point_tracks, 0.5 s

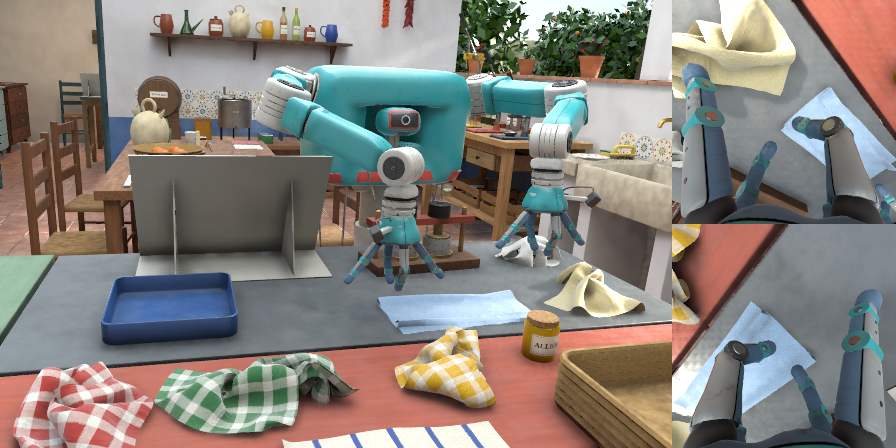R 109 106 1069, -3 98 22, -25 -22 94, 28, tips 0 -21 123, 90 0 114, 0 21 123, -92 0 112. L 415 48 1163, -2 98 20, 24 19 -95, 28, tips 0 21 123, 92 0 112, 0 -21 123, -94 0 111. Base. Camera 452, 4 -96 -26
0: (397.2, 216.8, 1.043)
1: (397.9, 284.0, 1.046)
2: (389.1, 276.0, 1.092)
3: (0.000, -0.021, 0.123)
4: (0.090, 0.000, 0.114)
5: (0.000, 0.021, 0.123)
6: (-0.092, 0.000, 0.112)
10: (545.3, 187.7, 1.140)
11: (547.2, 249.4, 1.141)
12: (533.4, 243.8, 1.186)
13: (0.000, 0.021, 0.123)
14: (0.092, 0.000, 0.112)
15: (0.000, -0.021, 0.123)
16: (-0.094, 0.000, 0.111)
base: (0.000, 0.000, 0.000)

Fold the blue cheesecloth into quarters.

0: (392.6, 217.5, 1.085)
1: (392.4, 281.8, 1.092)
2: (384.1, 273.2, 1.138)
4: (0.094, 0.000, 0.110)
6: (-0.096, 0.000, 0.108)
10: (523.2, 204.5, 1.151)
11: (524.4, 265.4, 1.155)
12: (511.5, 258.8, 1.200)
14: (0.096, 0.000, 0.108)
16: (-0.097, 0.000, 0.108)
